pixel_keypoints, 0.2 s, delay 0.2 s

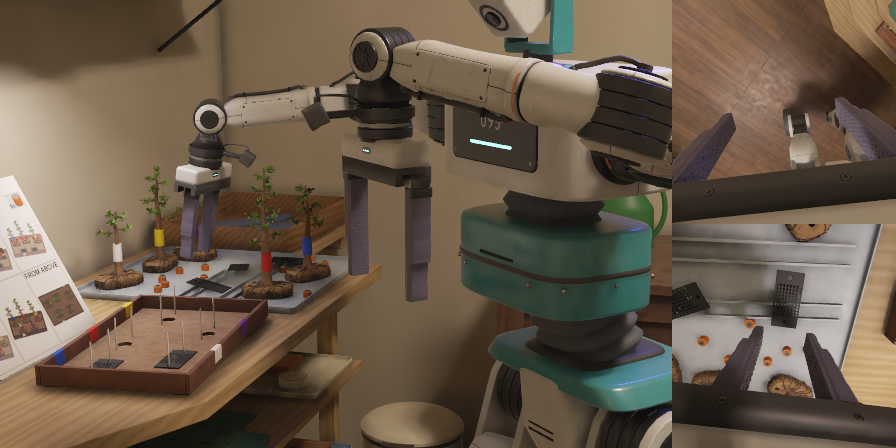R -270 47 2157, -14 96 24, -43 17 -89, 52. L 59 62 1317, 2 98 20, -45 -17 88, 128. Base. Camera 559, -2 -98 -20

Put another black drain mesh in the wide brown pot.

R367454501370538501350548501 L548427500 B500500500
